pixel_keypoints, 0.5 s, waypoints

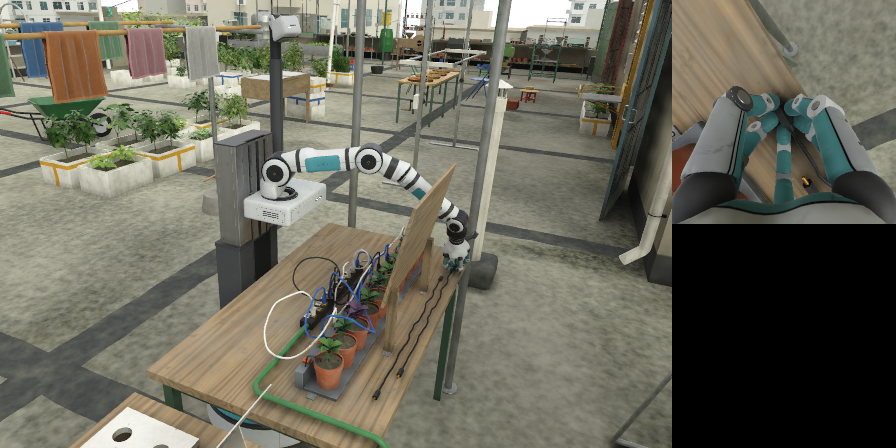R 491 170 2041, 13 72 68, -41 66 -63, 25, tips 0 -22 146, 13 -4 146, 11 16 146, -12 17 146, -14 -4 146. Base. Camera 983, 3 -92 -40

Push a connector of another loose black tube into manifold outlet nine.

R618530500619553502616568498t500534475i455514449m472462455r528463457l546514448 B500500500
